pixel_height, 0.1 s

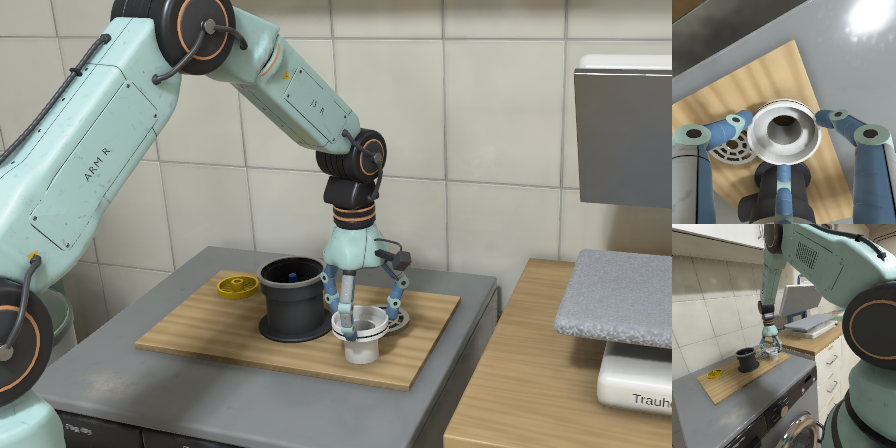R -4 601 1153, -1 100 0, -97 -1 -23, 78, tips 0 -47 146, 41 23 146, -41 23 146. Base. Camera 681, -2 37 93, 100 7 0

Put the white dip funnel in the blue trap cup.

R357308091500500500485t500510499i487492498m513493498 B500500500
